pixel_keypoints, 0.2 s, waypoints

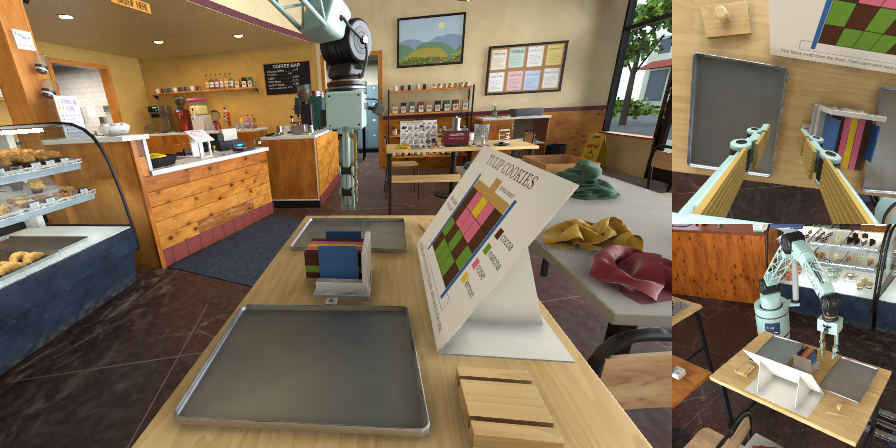R 33 -69 816, 4 95 32, -15 32 -93, 52. Base. Camera 367, -5 -94 -33

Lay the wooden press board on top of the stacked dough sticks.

R530383520532449520530460522 B500500500
